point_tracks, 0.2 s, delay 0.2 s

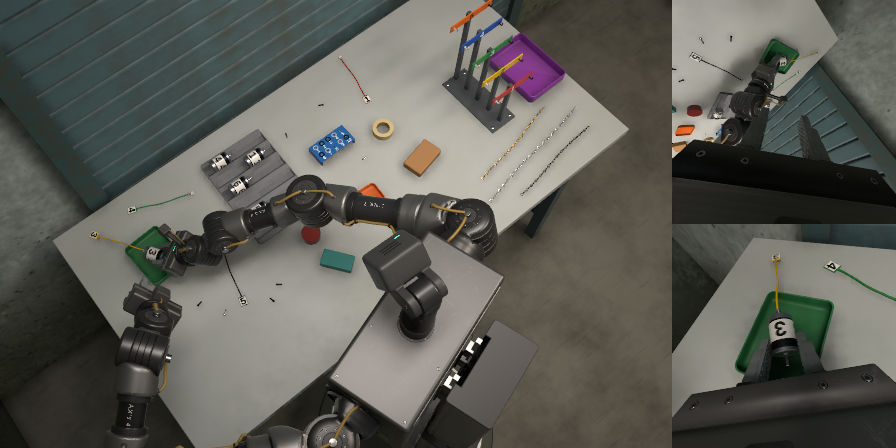R -462 83 1928, -68 9 73, 31 -87 39, 35. L -396 141 1592, -21 -33 92, -80 -48 -35, 41. Base. Camera 1819, -3 -40 -92
0: (183.7, 252.1, 1.840)
1: (155.5, 263.9, 1.917)
2: (163.8, 245.5, 1.939)
10: (151.6, 312.1, 1.481)
11: (140.4, 281.5, 1.581)
12: (165.4, 294.1, 1.602)
base: (0.000, 0.000, 0.000)

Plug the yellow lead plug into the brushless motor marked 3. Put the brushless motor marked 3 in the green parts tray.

0: (184.4, 253.4, 1.846)
1: (159.1, 259.1, 1.930)
2: (162.1, 252.4, 1.938)
10: (151.7, 312.2, 1.481)
11: (140.5, 281.6, 1.581)
12: (165.5, 294.1, 1.602)
